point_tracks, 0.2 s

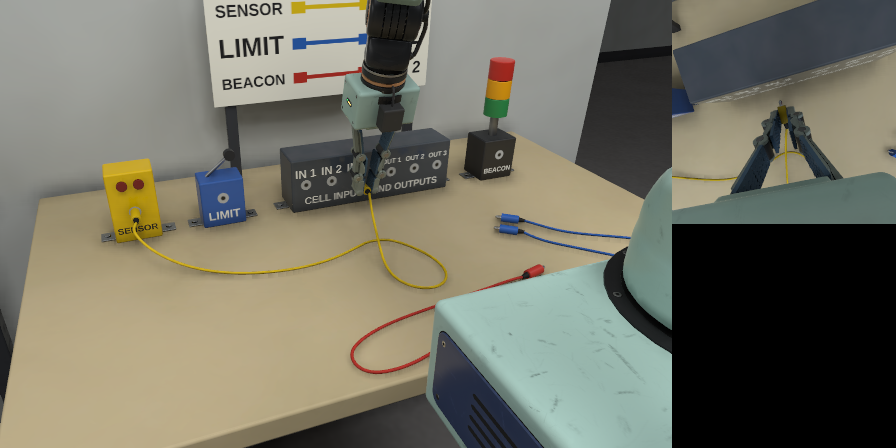R 49 -71 922, -9 73 68, 94 -17 31, 12. Base. Camera 1250, 0 -88 -48
0: (375.5, 116.9, 0.840)
1: (355.8, 181.2, 0.917)
2: (374.1, 178.3, 0.927)
base: (0.000, 0.000, 0.000)

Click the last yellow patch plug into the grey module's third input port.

0: (373.3, 118.7, 0.846)
1: (357.2, 181.6, 0.925)
2: (368.4, 179.8, 0.931)
